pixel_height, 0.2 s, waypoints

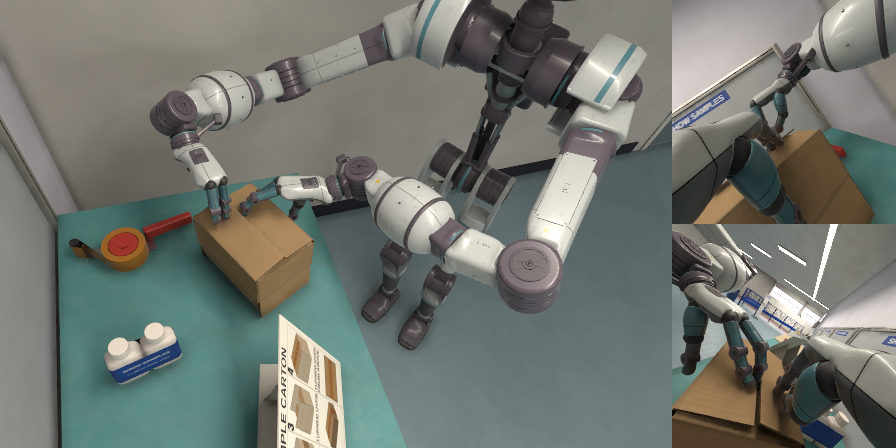R -175 923 716, 20 91 -37, 47 -42 -78, 0, tips 17 53 149, 33 62 155, 5 66 156. L -62 967 761, -56 82 -14, 79 57 20, 119, tips 22 14 152, 30 -126 155, 7 -127 155. Base. Camera 1137, 9 79 61, 99 -11 0

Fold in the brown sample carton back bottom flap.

R220214208501500500500t505520492i498486493m501491495 L266217158500499499499t499500500i500495498m497491499 B500500500
